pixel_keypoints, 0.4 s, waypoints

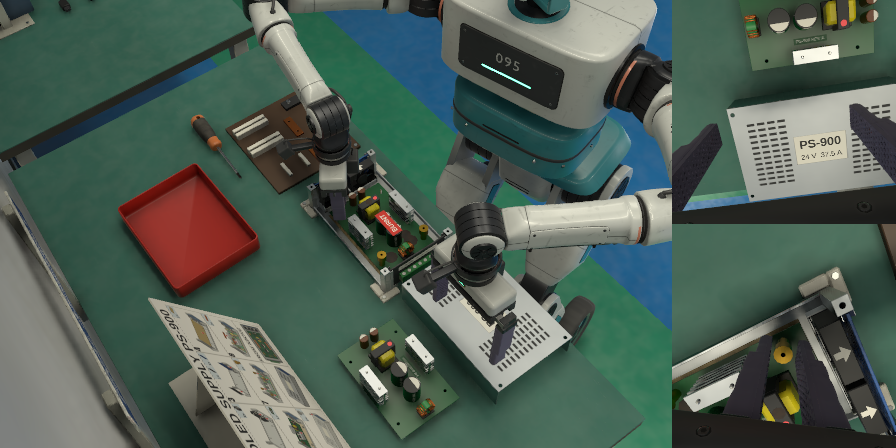R 7 -33 1521, 8 57 81, 1 -82 58, 24. L 209 158 1221, 8 58 81, -56 -65 51, 128. Base. Camera 1267, -8 -58 -81

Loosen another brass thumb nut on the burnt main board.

R498416499493482504512465495 L635589499 B499500500
